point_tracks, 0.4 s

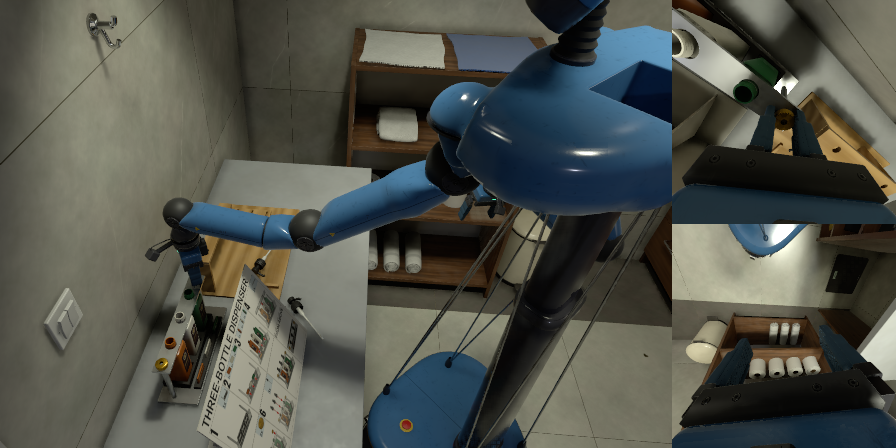R 449 -32 1566, -16 58 80, -97 7 -24, 94. L -379 140 1316, -3 74 67, -42 -62 66, 26. Base. Camera 1979, 2 -74 -67
0: (491.3, 189.0, 1.471)
1: (491.6, 212.0, 1.580)
2: (459.5, 214.1, 1.552)
10: (186.0, 243.2, 1.235)
11: (191.9, 269.2, 1.331)
12: (195.9, 281.1, 1.300)
base: (0.000, 0.000, 0.000)

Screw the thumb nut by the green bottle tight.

0: (491.3, 189.0, 1.471)
1: (491.5, 211.9, 1.580)
2: (459.5, 214.1, 1.552)
10: (186.0, 243.2, 1.235)
11: (191.3, 267.5, 1.336)
12: (196.5, 283.0, 1.296)
